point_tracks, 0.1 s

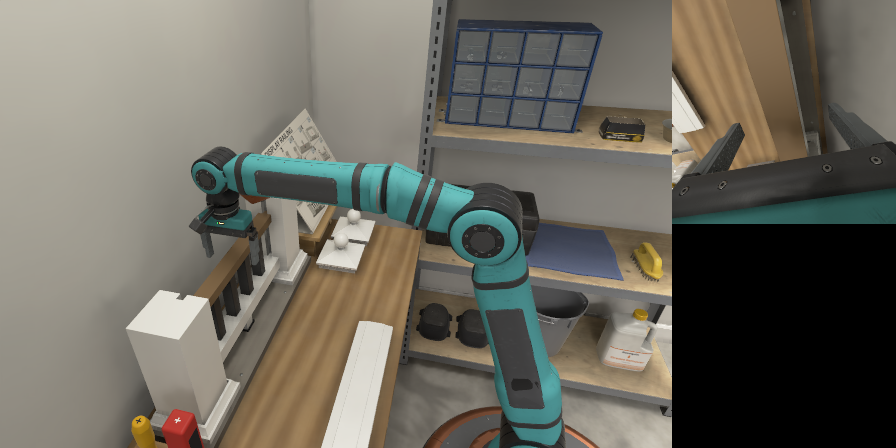R -248 74 1067, 1 84 55, -97 -13 22, 108. Base. Camera 1637, -1 -84 -54
0: (223.7, 211.4, 1.001)
1: (256.0, 258.2, 1.053)
2: (207.1, 250.3, 1.081)
base: (0.000, 0.000, 0.000)

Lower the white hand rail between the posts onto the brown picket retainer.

0: (232.6, 201.3, 0.968)
1: (265.5, 250.2, 1.019)
2: (214.8, 242.2, 1.048)
